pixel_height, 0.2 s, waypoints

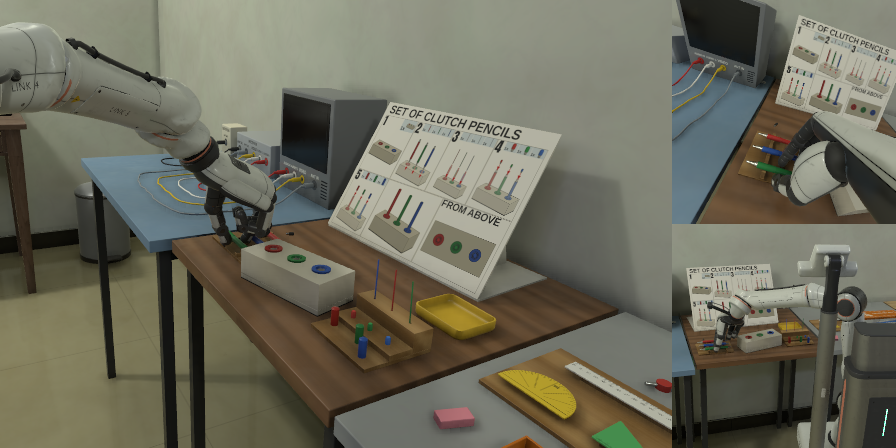R -163 358 967, -13 95 27, 92 1 40, 4, tips 21 48 176, 22 85 179, 9 62 105, -14 57 94, -30 56 84. Camera 388, 2 32 95, 100 -6 0

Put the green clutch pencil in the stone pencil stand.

R236236027500500500499t500500500i500500500m500500500r500500500l500500499
